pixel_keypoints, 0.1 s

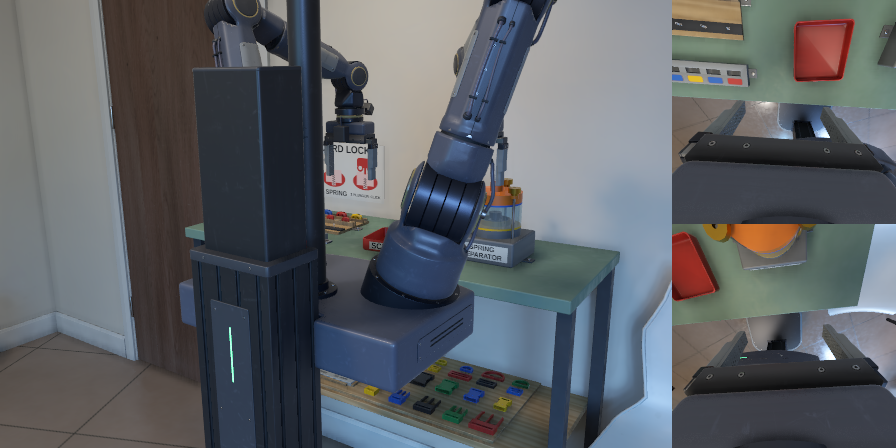R 276 -96 1308, 2 97 24, 80 13 -59, 110. L 34 -122 1526, 2 97 24, 80 13 -59, 110. Base. Camera 442, -2 -97 -24

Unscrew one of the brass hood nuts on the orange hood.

R634340501604425501663433501 L513346501536426501492419501 B529541505
